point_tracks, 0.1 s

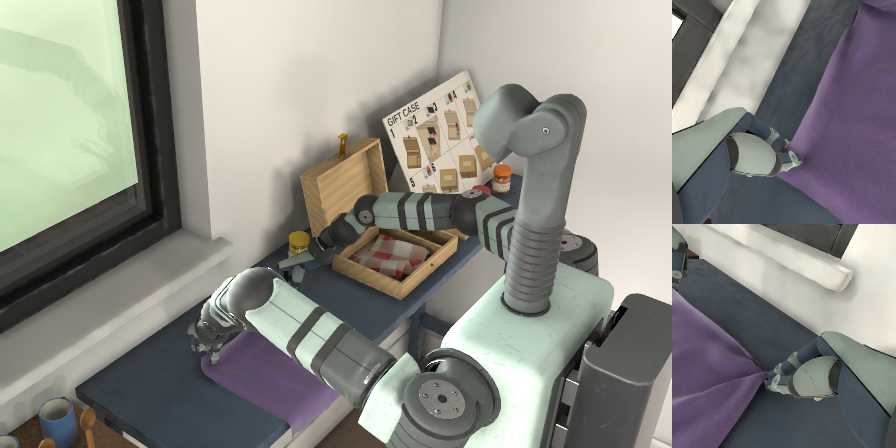R -110 161 1776, -21 98 5, -93 -22 30, 0, tips 11 34 106, 16 41 105, 5 38 53, -8 36 47. L -243 262 1618, -2 85 52, 52 45 -72, 0, tips 13 -34 105, 14 -43 106, 5 -38 53, -9 -36 47. Base. Camera 1119, 2 -84 -54
0: (295.7, 243.4, 1.770)
1: (288.1, 299.1, 1.773)
2: (279.6, 296.8, 1.779)
3: (0.011, 0.034, 0.106)
4: (0.016, 0.041, 0.105)
5: (0.005, 0.038, 0.053)
6: (-0.008, 0.036, 0.047)
10: (206.4, 307.9, 1.556)
11: (212.6, 359.9, 1.611)
12: (208.4, 354.1, 1.626)
13: (0.013, -0.034, 0.105)
14: (0.014, -0.043, 0.106)
15: (0.005, -0.038, 0.053)
16: (-0.009, -0.036, 0.047)
base: (0.000, 0.000, 0.000)

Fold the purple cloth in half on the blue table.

0: (285.0, 240.4, 1.788)
1: (277.3, 295.5, 1.792)
2: (269.0, 293.2, 1.798)
3: (0.014, 0.047, 0.102)
4: (0.016, 0.031, 0.101)
6: (-0.008, 0.035, 0.047)
10: (195.0, 303.9, 1.573)
11: (201.4, 355.2, 1.629)
12: (197.3, 349.5, 1.644)
13: (0.013, -0.045, 0.101)
14: (0.016, -0.033, 0.102)
